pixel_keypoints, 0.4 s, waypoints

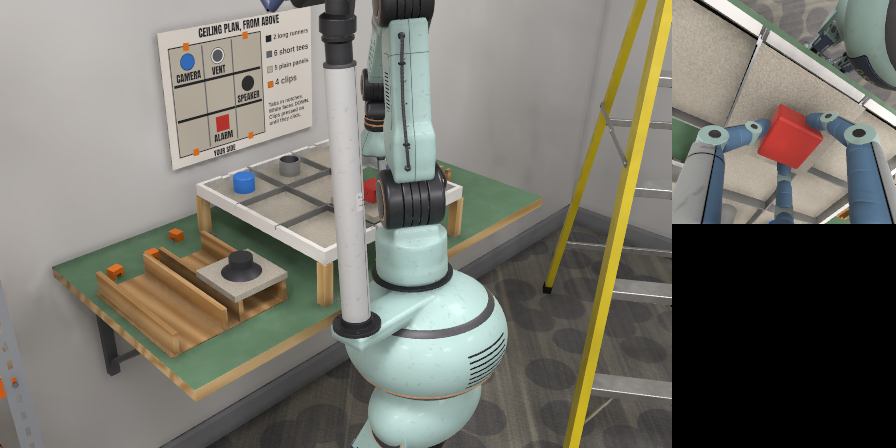R 94 -90 1687, -1 89 46, -72 32 -62, 49, tips 0 -25 145, 32 18 146, -31 18 146. Base. Camera 891, 0 -88 -47

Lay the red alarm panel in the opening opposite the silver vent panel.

R539388507545452504530461510t500528485i458480475m541480476
